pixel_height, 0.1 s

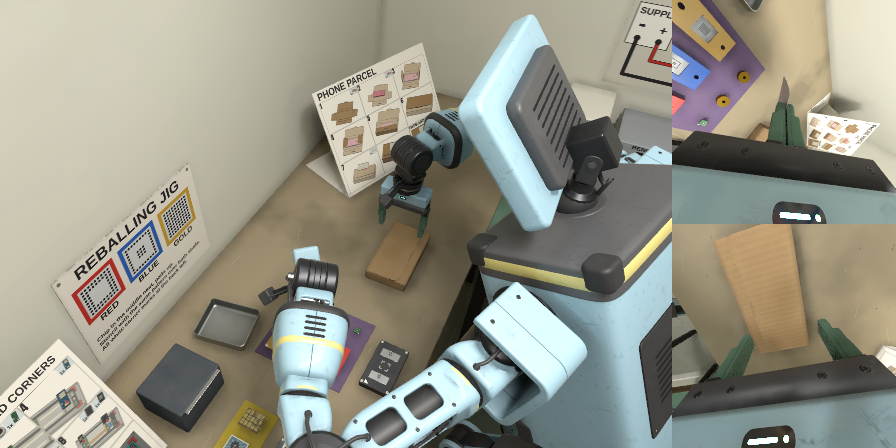R 162 936 901, -2 100 -5, -89 0 45, 90. L -61 861 689, -13 74 66, -16 -68 72, 0. Base. Camera 1017, 0 72 69, 100 0 0

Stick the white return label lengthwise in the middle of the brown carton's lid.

R400224081 L325260152503522497499 B500500500
